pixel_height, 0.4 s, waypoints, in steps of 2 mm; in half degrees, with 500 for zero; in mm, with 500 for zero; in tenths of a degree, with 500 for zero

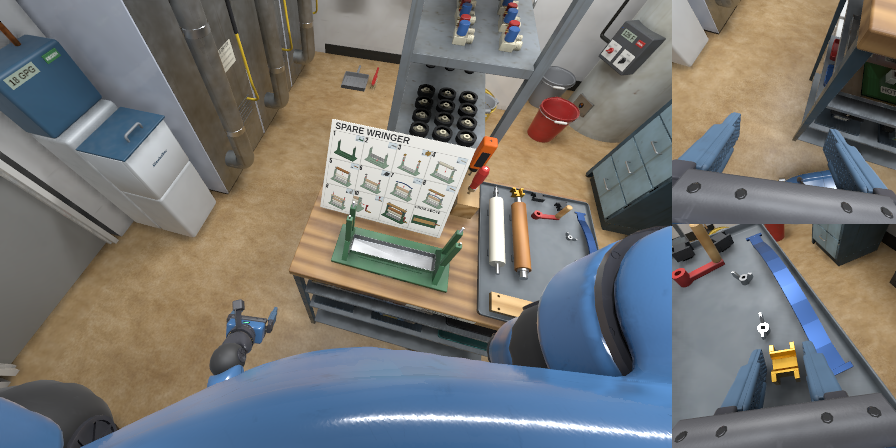R 734 797 271, 40 66 64, 85 0 -53, 42. L -239 860 202, 2 74 67, 99 8 -11, 94. Base. Camera 1682, 0 86 51, 100 0 0

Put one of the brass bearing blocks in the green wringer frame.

R582281443500500501460 L257310411 B500500500
